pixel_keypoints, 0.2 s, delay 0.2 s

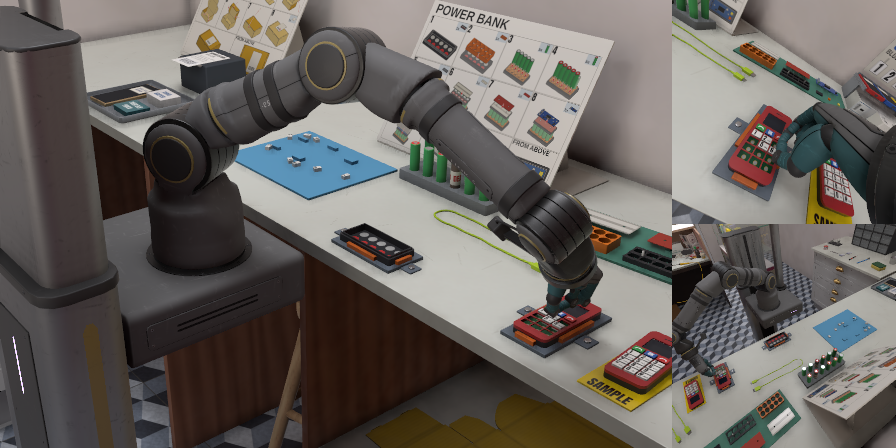R 288 114 1146, -15 77 62, 83 -25 51, 0, tips 15 35 90, 16 42 92, 6 38 53. Base. Camera 640, 0 -90 -44

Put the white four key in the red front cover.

R754514496t501502499i501498498m500500499 B500500500
